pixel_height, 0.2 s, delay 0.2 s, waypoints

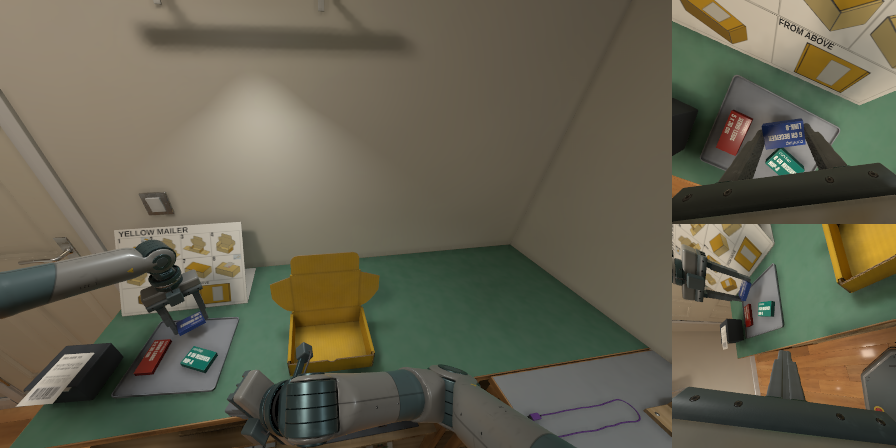R -209 564 199, -68 69 24, 65 72 -24, 0. L -448 617 435, 0 100 0, 77 -1 64, 70. Base. Camera 685, 0 52 86, 100 0 0

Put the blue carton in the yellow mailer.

R233406121500501498500 L220321096499462501490 B500500500
